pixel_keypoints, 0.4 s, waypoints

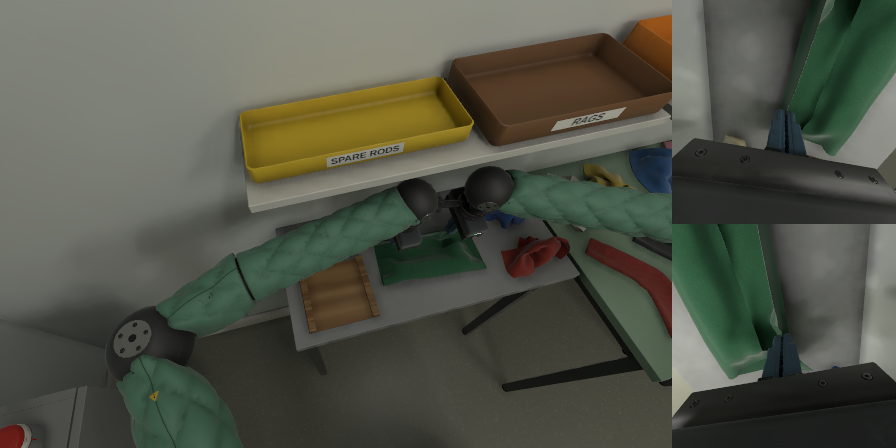R 295 12 809, -2 39 92, -24 -90 37, 2. L 148 38 797, -1 39 92, 24 90 -38, 2. Base. Camera 748, -3 -52 -85

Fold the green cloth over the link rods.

R640488463620517473618510469 L573507459562535470560527466 B500500500
